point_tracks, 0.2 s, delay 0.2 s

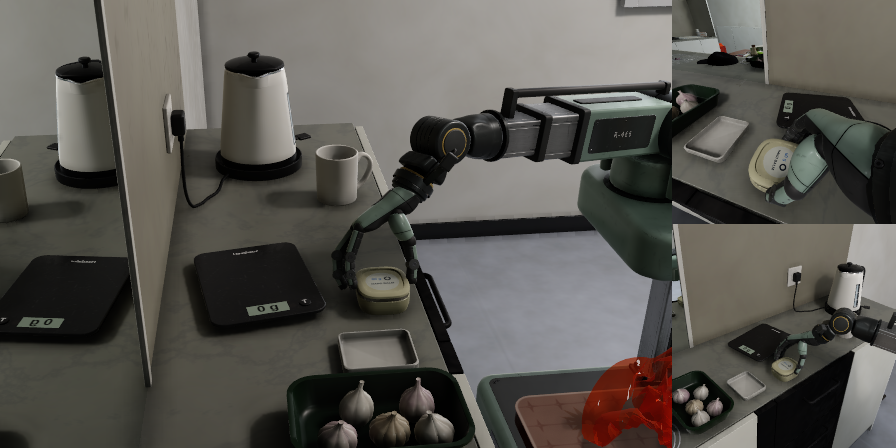R 69 81 1217, 9 99 -5, -99 8 -9, 80, tips 14 4 124, 21 92 125, 4 106 124, -12 101 121. Camera 1506, 0 -89 -45
0: (374.1, 197.2, 1.223)
1: (414.1, 273.9, 1.221)
2: (348.3, 279.8, 1.212)
3: (0.014, 0.004, 0.124)
4: (0.021, 0.092, 0.125)
5: (0.004, 0.106, 0.124)
6: (-0.012, 0.101, 0.121)

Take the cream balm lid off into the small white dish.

0: (374.3, 181.9, 1.212)
1: (409.6, 259.7, 1.210)
2: (353.4, 264.7, 1.202)
3: (0.015, 0.014, 0.124)
4: (0.020, 0.083, 0.126)
